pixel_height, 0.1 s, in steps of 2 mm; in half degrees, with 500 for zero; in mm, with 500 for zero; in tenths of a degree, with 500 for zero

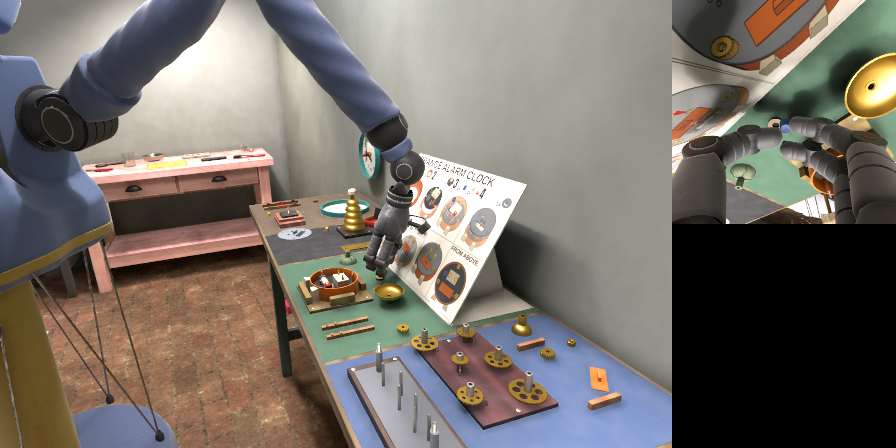R 87 448 972, -23 97 10, -50 -3 -87, 2, tips 0 -13 159, 15 15 161, -15 6 158. Base. Camera 1281, -2 32 95, 100 6 0

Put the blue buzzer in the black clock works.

R369259430498527499498t500505497i500492496m500500500 B500500500
